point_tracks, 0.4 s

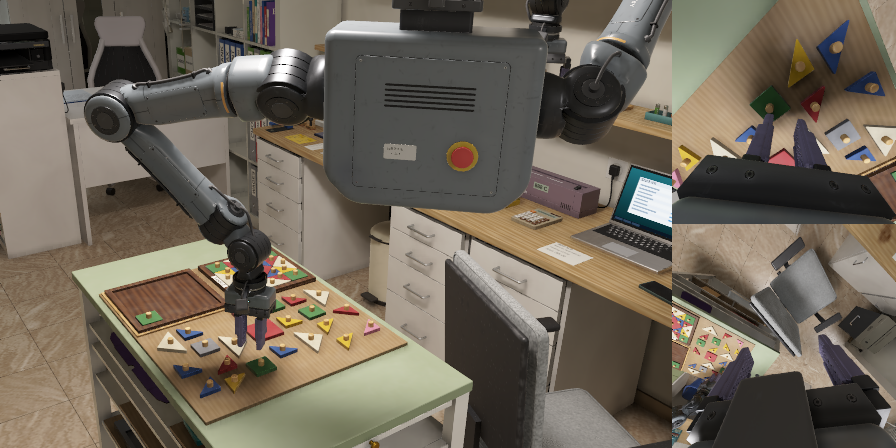R 452 -293 1589, -2 92 39, 99 9 -15, 94. L -177 243 1473, -3 92 39, -97 -12 21, 30. Base. Camera 866, 2 -92 -39
0: (542.8, 38.3, 1.543)
1: (509.7, 91.4, 1.598)
2: (561.7, 94.3, 1.581)
10: (249.3, 288.7, 1.426)
11: (238.9, 337.6, 1.478)
12: (261.7, 341.4, 1.468)
base: (0.000, 0.000, 0.000)

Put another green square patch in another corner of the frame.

0: (542.8, 38.4, 1.543)
1: (509.7, 91.5, 1.598)
2: (561.7, 94.4, 1.581)
10: (259.0, 296.2, 1.418)
11: (248.3, 345.2, 1.470)
12: (271.2, 349.2, 1.459)
